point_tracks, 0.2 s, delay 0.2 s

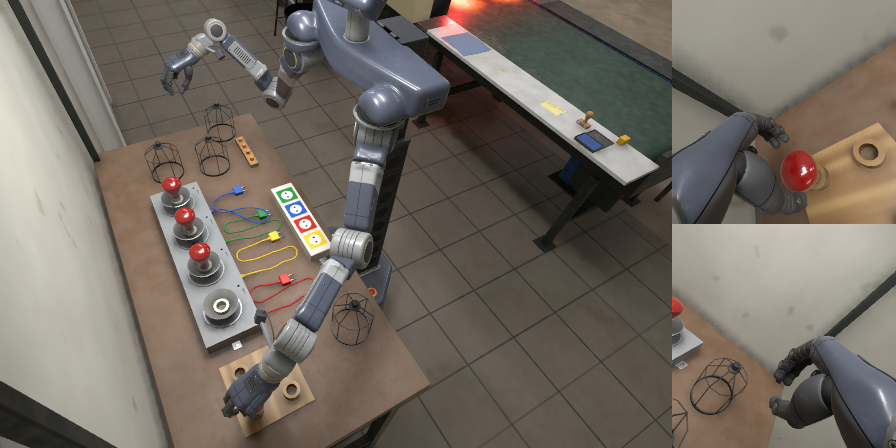R -537 -450 1392, -33 74 59, -73 20 -66, 20, tips 15 29 124, 24 65 126, 7 64 125, -10 40 66, -21 39 59. L -196 395 942, -6 62 78, 82 -41 39, 68, tips 15 -5 124, 24 -88 126, 6 -88 125, -10 -41 66, -21 -40 59. Base. Camera 1117, 6 -62 -78
0: (179.5, 54.6, 1.321)
1: (181.4, 89.4, 1.405)
2: (169.7, 89.3, 1.379)
3: (0.015, 0.029, 0.124)
4: (0.024, 0.065, 0.126)
5: (0.007, 0.064, 0.125)
6: (-0.010, 0.040, 0.066)
7: (-0.021, 0.039, 0.059)
10: (243.5, 379.3, 0.848)
11: (266.4, 385.3, 0.959)
12: (231.5, 407.4, 0.925)
13: (0.015, -0.005, 0.124)
14: (0.024, -0.088, 0.126)
15: (0.006, -0.088, 0.125)
16: (-0.010, -0.041, 0.066)
17: (-0.021, -0.040, 0.059)
base: (0.000, 0.000, 0.000)

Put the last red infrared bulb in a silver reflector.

0: (179.2, 54.7, 1.321)
1: (181.2, 89.6, 1.405)
2: (169.4, 89.4, 1.379)
3: (0.016, 0.029, 0.124)
5: (0.006, 0.064, 0.125)
6: (-0.010, 0.040, 0.065)
7: (-0.021, 0.039, 0.060)
10: (245.1, 384.0, 0.870)
11: (267.6, 389.5, 0.981)
12: (233.6, 411.8, 0.946)
13: (0.016, -0.004, 0.124)
14: (0.024, -0.089, 0.126)
15: (0.006, -0.088, 0.126)
17: (-0.021, -0.039, 0.059)
